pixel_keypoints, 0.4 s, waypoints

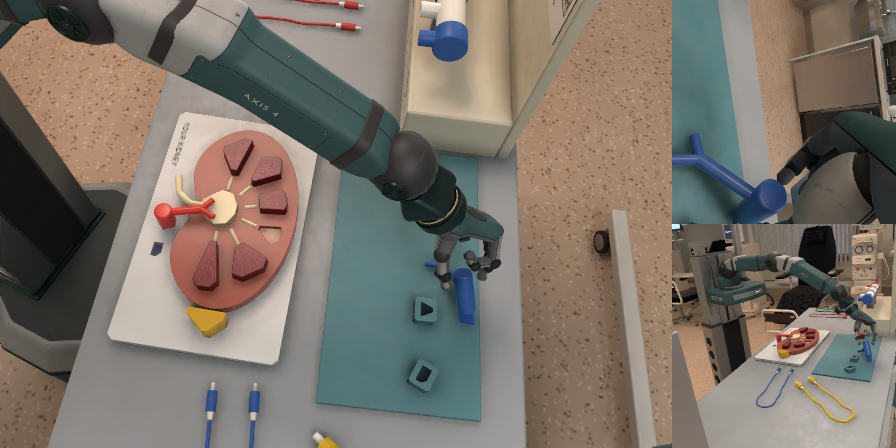R 180 73 788, 2 82 57, 94 -21 27, 25, tips 15 19 124, 15 74 125, 7 44 75. Camera 1664, 5 -44 -90

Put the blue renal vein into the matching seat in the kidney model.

R635474510610586510640574511t500500500i500500500m500500499
